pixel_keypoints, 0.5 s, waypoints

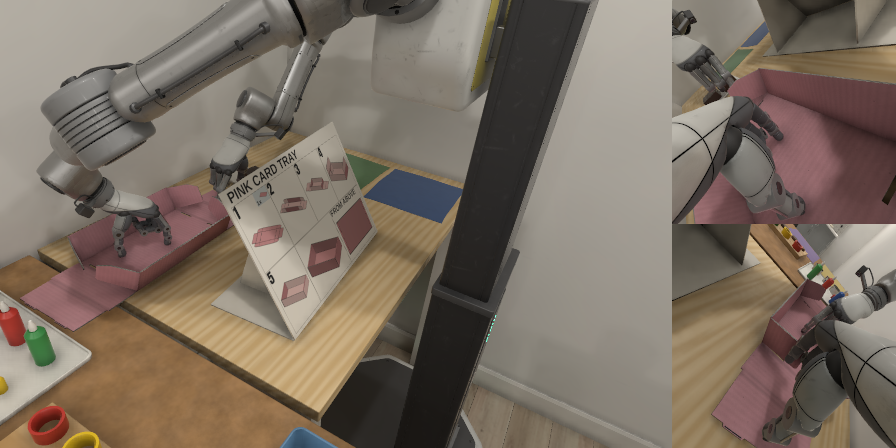R -274 -77 1150, -19 79 58, -41 48 -78, 57, tips 10 1 134, 16 101 136, 7 47 80, -11 43 72. L -427 49 1000, -7 84 54, -81 27 -53, 54, tips 11 -2 134, 16 -98 135, 7 -47 79, -11 -44 70. Base. Camera 630, 7 -84 -54

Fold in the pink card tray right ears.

R391401487399462477374473471t500500500i500501500m500500500r500500499 L302464503292542500329526504t500500501i500498500m500500499r500500500 B500500500
